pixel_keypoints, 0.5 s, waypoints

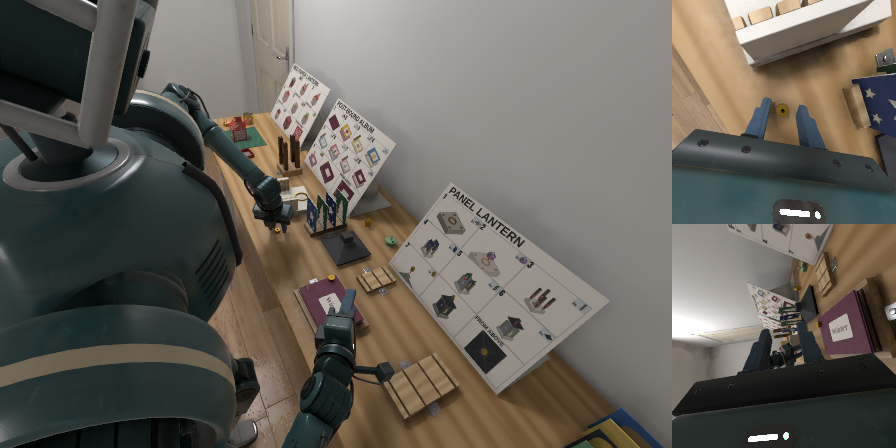R 30 164 644, 22 -47 85, 5 88 47, 36. L -191 12 1024, -2 50 87, 98 18 -8, 36. Base. Camera 714, 7 -75 -66

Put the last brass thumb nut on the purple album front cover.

R502689500513601499514632500 L436475499445505500437503498 B499500500
